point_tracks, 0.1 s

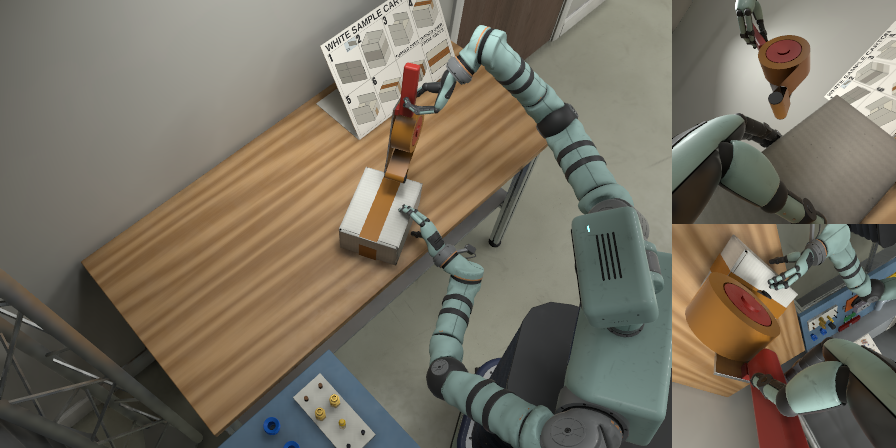R 162 -278 1358, -93 0 36, 5 99 14, 0, tips 38 36 99, 13 50 106, 3 39 101. L 189 -6 1552, -60 -33 73, 35 72 61, 78, tips 13 6 105, 18 -84 105, 4 -85 105. Base. Camera 1419, -4 -49 -87
0: (461.0, 95.0, 1.316)
1: (406.9, 94.5, 1.357)
2: (407.2, 103.5, 1.360)
3: (0.038, 0.036, 0.099)
4: (0.013, 0.050, 0.106)
5: (0.003, 0.039, 0.101)
10: (442.6, 236.8, 1.464)
11: (413.6, 234.1, 1.582)
12: (403.2, 206.6, 1.522)
13: (0.013, 0.006, 0.105)
14: (0.018, -0.084, 0.105)
15: (0.004, -0.085, 0.105)
base: (0.000, 0.000, 0.000)

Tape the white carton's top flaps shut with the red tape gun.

0: (477.4, 94.5, 1.332)
1: (423.5, 94.1, 1.374)
2: (423.9, 103.1, 1.376)
3: (0.027, 0.053, 0.092)
4: (0.016, 0.033, 0.100)
5: (0.004, 0.038, 0.100)
10: (442.0, 237.2, 1.468)
11: (412.7, 232.9, 1.581)
12: (403.6, 209.6, 1.532)
13: (0.013, 0.006, 0.104)
14: (0.018, -0.073, 0.106)
15: (0.003, -0.074, 0.105)
